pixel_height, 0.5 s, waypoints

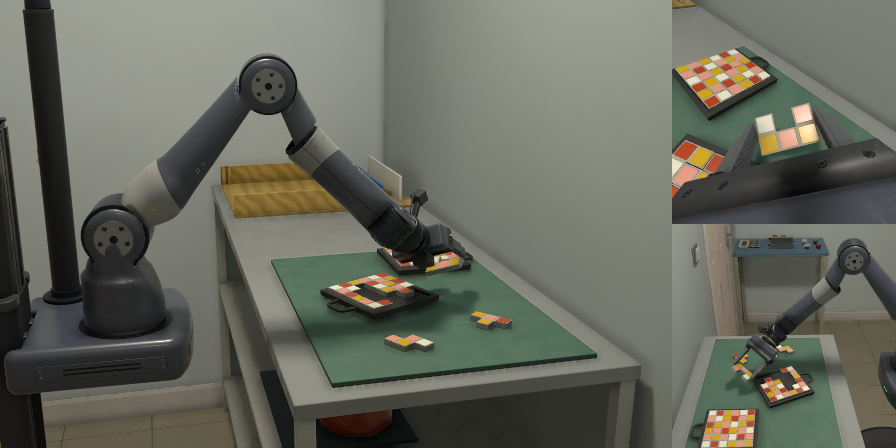R 214 493 1539, 52 49 70, 85 -36 -38, 73. Base. Camera 588, 0 27 96, 100 1 0

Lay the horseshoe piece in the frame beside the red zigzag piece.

R423262089488436511490 B500500500
